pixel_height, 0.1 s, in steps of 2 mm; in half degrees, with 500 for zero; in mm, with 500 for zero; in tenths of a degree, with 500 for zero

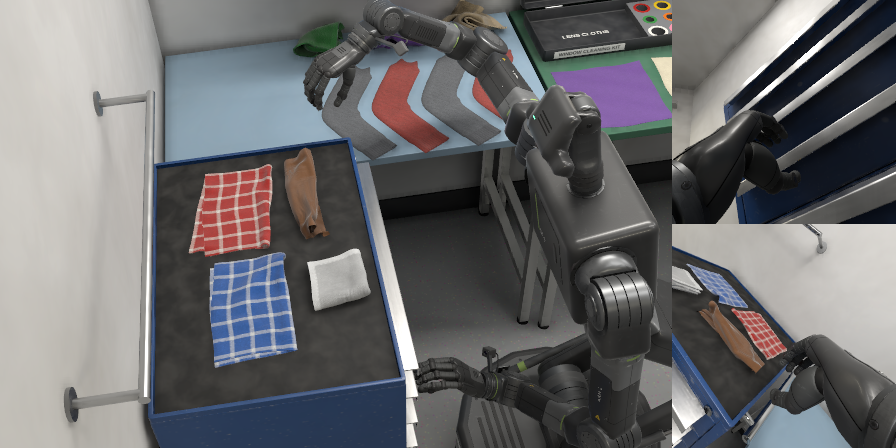R -92 1203 1545, -29 94 -19, -78 -35 -52, 36, tips 15 21 124, 21 72 125, 4 72 125, -12 73 122, -27 75 109. L 87 1650 1106, -98 18 -13, 18 98 2, 54, tips 15 -12 124, 21 -81 125, 4 -81 125, -12 -82 122, -27 -84 109. Base. Camera 2286, -4 72 70, 100 6 0

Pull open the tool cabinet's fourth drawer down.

R327101541500500500500t500500500i500500500m500500500r500500500l500500500 L411381320498500514501t500500500i500500500m500499500r500500500l500500500 B500500500
